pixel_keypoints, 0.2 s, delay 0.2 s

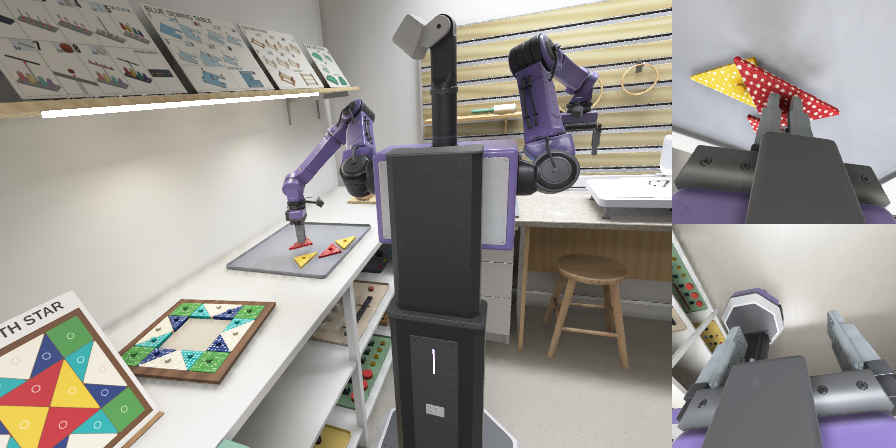R 771 -233 1198, 11 94 32, 91 4 -41, 94. L -132 56 1427, 10 94 32, 8 -33 94, 12. Base. Camera 564, -11 -94 -32

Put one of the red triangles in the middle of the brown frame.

R740334500716392500757390500 L440490428446535427444538434 B500500500
